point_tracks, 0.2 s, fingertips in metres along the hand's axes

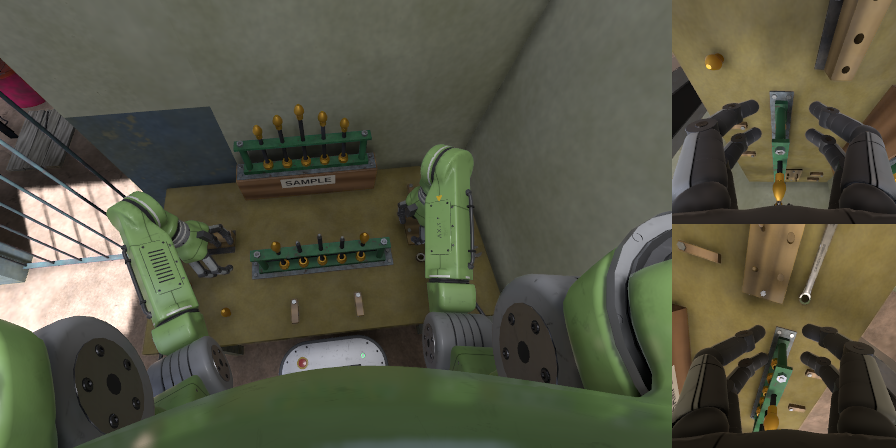R 205 7 803, -1 44 90, 41 82 -40, 40, tips 18 -28 147, 18 28 146, -18 28 146, -18 -28 146. L -291 80 793, 30 37 88, -12 -90 42, 56, tips 18 36 147, 18 -36 146, -18 -35 146, -18 35 146. Base. Camera 887, 0 -43 -90
0: (426.6, 202.5, 0.695)
1: (408.1, 216.1, 0.815)
2: (420.0, 235.2, 0.791)
3 thumb: (0.018, -0.028, 0.147)
4 index: (0.018, 0.028, 0.146)
5 middle: (-0.018, 0.028, 0.146)
6 ring: (-0.018, -0.028, 0.146)
10: (188.0, 239.1, 0.687)
11: (222.0, 240.7, 0.809)
12: (221.0, 268.6, 0.777)
13 thumb: (0.018, 0.036, 0.147)
14 index: (0.018, -0.036, 0.146)
15 middle: (-0.018, -0.035, 0.146)
16 ring: (-0.018, 0.035, 0.146)
base: (0.000, 0.000, 0.000)

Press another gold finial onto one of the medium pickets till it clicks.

0: (426.6, 202.7, 0.695)
1: (408.1, 216.3, 0.814)
2: (420.0, 235.4, 0.791)
4 index: (0.018, 0.029, 0.146)
5 middle: (-0.018, 0.027, 0.146)
10: (169.7, 249.0, 0.698)
11: (205.6, 249.1, 0.819)
12: (204.0, 277.1, 0.787)
13 thumb: (0.019, 0.036, 0.147)
15 middle: (-0.018, -0.036, 0.146)
16 ring: (-0.018, 0.036, 0.146)
